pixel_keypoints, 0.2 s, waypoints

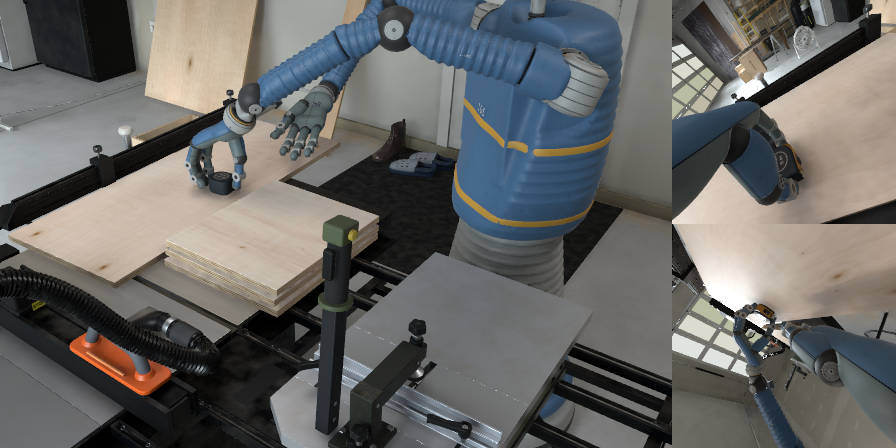R -132 -377 2122, -21 -22 -95, -11 97 -20, 45, tips 92 165 118, 47 228 154, 8 245 163, -31 231 155. L -333 -133 2042, 0 87 50, 89 23 -39, 68, tips 27 -27 198, 37 -121 200, 7 -121 200, -22 -115 194. Camera 962, 1 -87 -50

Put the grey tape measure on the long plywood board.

R466337499457298500455332499t500500500i500500500m500500500r500500500 L383375500397435502376428499t500501500i499500500m500499500r500500500
